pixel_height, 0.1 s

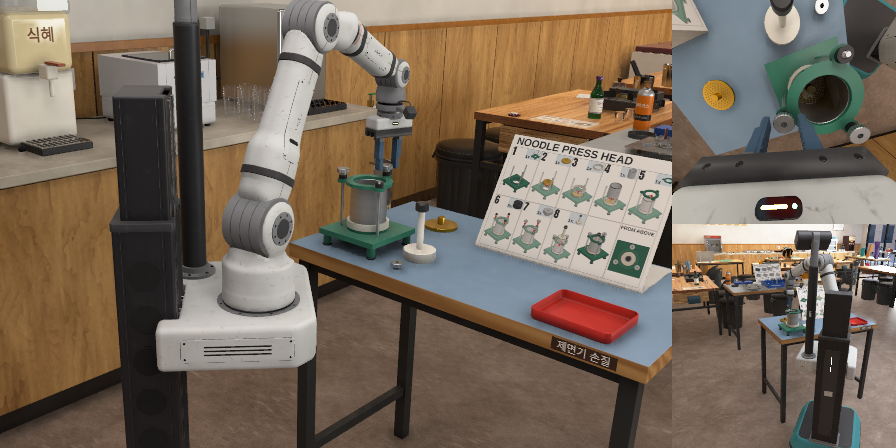R 139 460 1852, -1 100 0, -83 -1 -56, 38. Base. Camera 656, 1 32 95, 100 -3 0

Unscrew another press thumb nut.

R386163196499562500500 B500500500
